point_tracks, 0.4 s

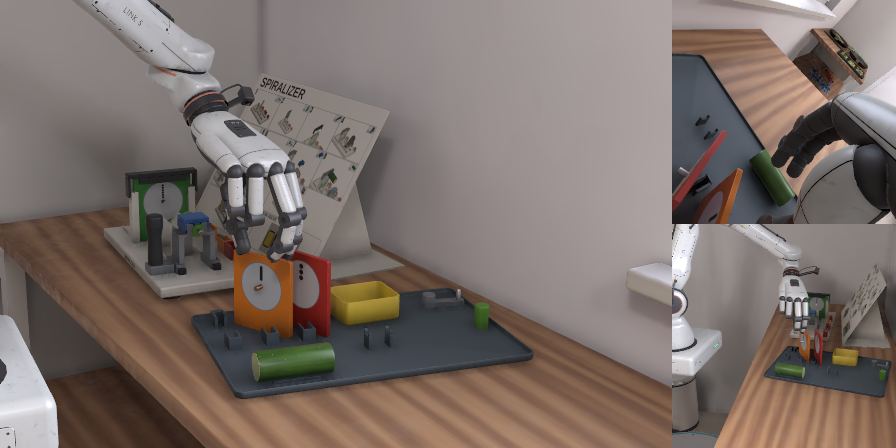R -106 28 1544, 3 99 17, 73 9 -68, 55, tips 21 29 177, 34 105 178, 9 105 178, -14 57 93, -30 56 85. Base. Camera 1450, 2 -96 -29
0: (256.9, 159.0, 1.524)
1: (242.7, 240.3, 1.570)
2: (278.7, 245.9, 1.519)
3: (0.021, 0.029, 0.177)
4: (0.034, 0.105, 0.178)
5: (0.009, 0.105, 0.178)
6: (-0.014, 0.057, 0.093)
7: (-0.030, 0.056, 0.085)
base: (0.000, 0.000, 0.000)

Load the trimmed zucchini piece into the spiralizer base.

0: (276.9, 190.3, 1.473)
1: (269.6, 274.5, 1.519)
2: (294.4, 281.0, 1.454)
3: (0.021, 0.028, 0.177)
5: (0.009, 0.105, 0.177)
6: (-0.014, 0.057, 0.094)
7: (-0.030, 0.056, 0.084)
